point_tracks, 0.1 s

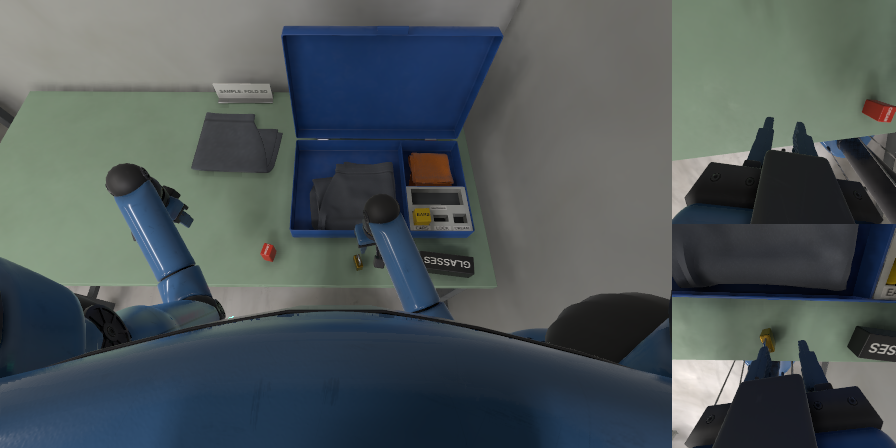R 99 63 856, 1 41 91, 98 -19 8, 40. L -423 -13 829, 0 33 94, 94 33 -12, 30. Base. Head 0 66. Camera 912, 0 -41 -91
0: (374.9, 228.6, 0.746)
1: (359.7, 247.2, 0.853)
2: (380.3, 243.0, 0.858)
10: (156.2, 200.9, 0.716)
11: (188.7, 221.4, 0.826)
12: (172.9, 215.4, 0.832)
base: (0.000, 0.000, 0.000)
head: (0.000, 1.148)

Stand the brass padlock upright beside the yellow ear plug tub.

0: (367.8, 234.5, 0.751)
1: (354.1, 252.4, 0.858)
2: (373.2, 248.1, 0.863)
10: (156.2, 201.0, 0.716)
11: (188.7, 221.4, 0.826)
12: (172.9, 215.4, 0.832)
head: (0.002, 1.146)
